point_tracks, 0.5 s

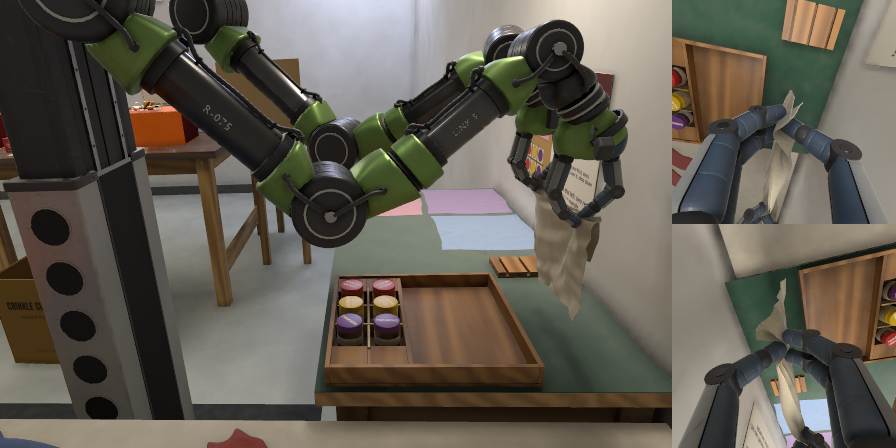R 351 -12 669, 5 93 35, -99 -1 17, 0, tips 0 -6 142, 12 7 144, -12 6 144. L 362 -77 837, 5 93 36, 100 -6 1, 0, tips 0 4 141, 12 -6 144, -12 -7 145. Base. Camera 487, -5 -93 -35
0: (589.4, 131.6, 0.627)
1: (584.7, 214.9, 0.668)
2: (569.9, 214.8, 0.671)
3: (0.000, -0.006, 0.142)
4: (0.012, 0.007, 0.144)
5: (-0.012, 0.006, 0.144)
10: (542.5, 113.0, 0.795)
11: (540.6, 180.2, 0.837)
12: (529.6, 180.8, 0.837)
13: (0.000, 0.004, 0.141)
14: (0.012, -0.006, 0.144)
15: (-0.012, -0.007, 0.145)
base: (0.000, 0.000, 0.000)

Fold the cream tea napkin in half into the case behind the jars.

0: (591.7, 130.6, 0.616)
1: (586.7, 215.5, 0.656)
2: (571.5, 215.3, 0.660)
3: (0.000, 0.007, 0.135)
4: (0.012, -0.002, 0.139)
5: (-0.012, -0.005, 0.139)
10: (543.6, 112.5, 0.784)
11: (541.5, 180.7, 0.826)
12: (530.4, 181.3, 0.826)
13: (0.000, -0.009, 0.134)
14: (0.012, 0.004, 0.139)
15: (-0.012, 0.005, 0.139)
